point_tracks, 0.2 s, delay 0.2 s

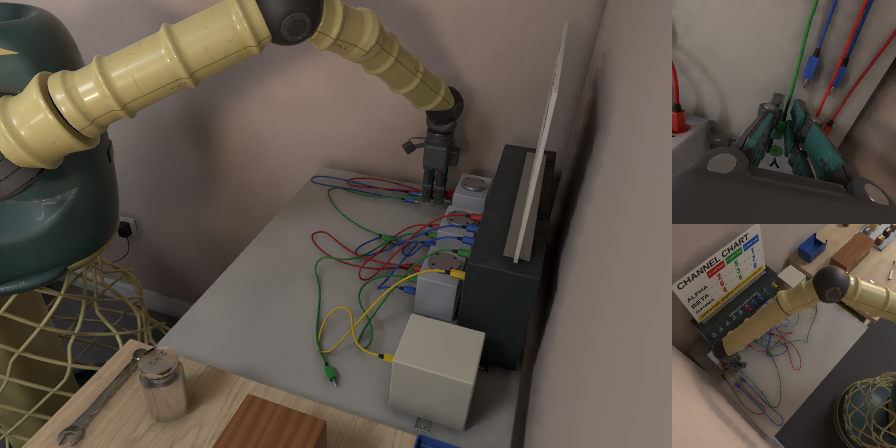R 242 -74 1313, 0 84 55, 38 -51 77, 13. Base. Camera 709, 0 -83 -55
0: (437.6, 149.3, 1.247)
1: (431.0, 196.5, 1.301)
2: (434.1, 190.3, 1.326)
base: (0.000, 0.000, 0.000)

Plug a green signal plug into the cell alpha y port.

0: (442.1, 148.9, 1.247)
1: (435.9, 194.9, 1.305)
2: (437.8, 191.2, 1.320)
